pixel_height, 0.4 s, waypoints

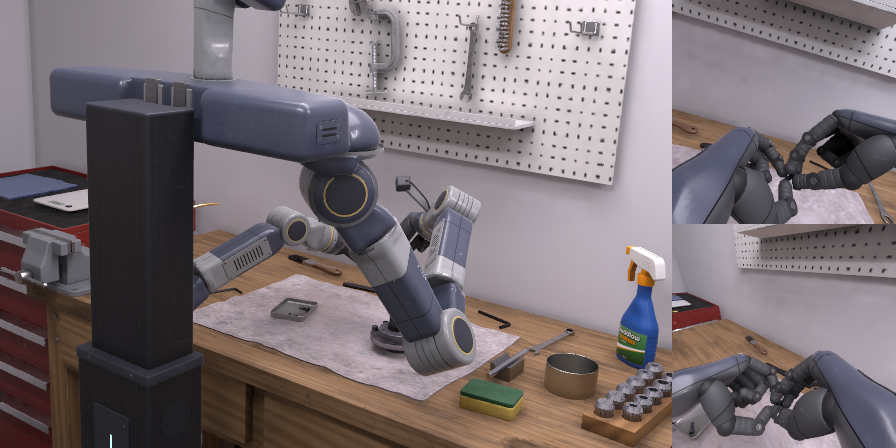R 134 505 1696, -55 79 27, 21 -18 96, 1, tips 15 38 124, 24 53 125, 6 56 125, -10 42 59, -22 41 53. L 127 527 1705, 82 57 -7, -19 15 -97, 0, tips 18 -35 106, 19 -55 108, 6 -44 68, -10 -41 60, -21 -40 54. Base. Camera 677, 1 26 97, 100 -4 0

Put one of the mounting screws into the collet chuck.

R389250172500500500499t500505498i500499499m500496498r500500501l500500501 L385259150500500500515t500512501i499491499m500501504r500499504l500500502 B500500500
